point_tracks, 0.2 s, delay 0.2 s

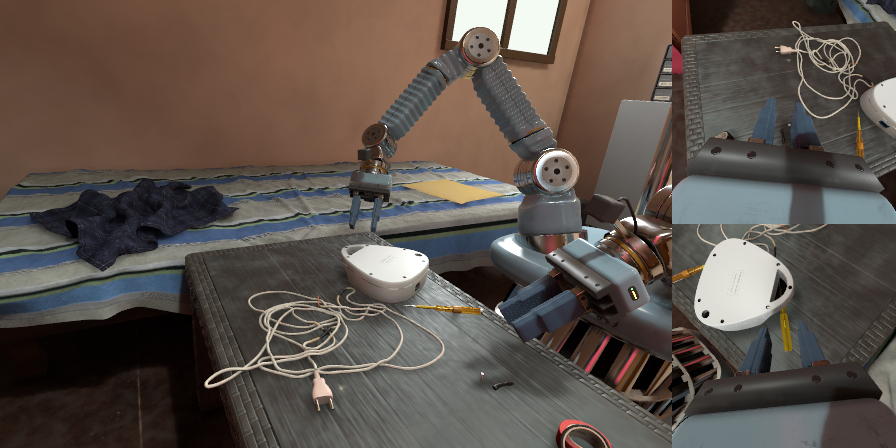R 62 0 885, -21 91 -35, -97 -15 20, 38. L 221 115 467, -83 54 15, -5 -33 94, 25. Camera 763, 6 -94 -33
0: (371.3, 177.4, 0.928)
1: (374.6, 224.8, 0.880)
2: (349.7, 221.1, 0.891)
10: (610.7, 266.1, 0.449)
11: (509.2, 308.3, 0.488)
12: (527.5, 329.3, 0.446)

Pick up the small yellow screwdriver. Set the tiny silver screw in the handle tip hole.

0: (370.0, 178.7, 0.926)
1: (373.6, 226.6, 0.880)
2: (348.7, 223.1, 0.892)
10: (554.1, 270.6, 0.495)
11: (477.8, 327.7, 0.523)
12: (499.9, 348.5, 0.482)
